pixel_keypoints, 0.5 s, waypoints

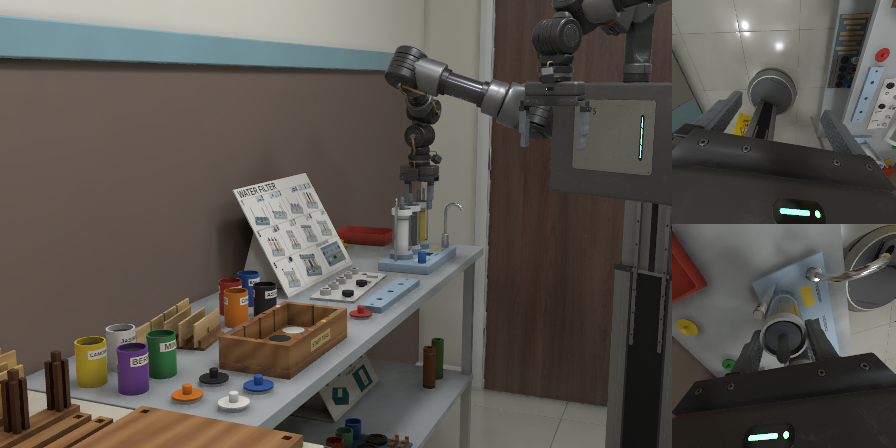R 252 -59 2488, 0 99 17, 85 9 -51, 57. L 438 -165 1656, 0 99 17, -79 -10 61, 110. Base. Camera 528, 0 -99 -17

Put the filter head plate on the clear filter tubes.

R582411500568468501595471499 L716287500 B500500500
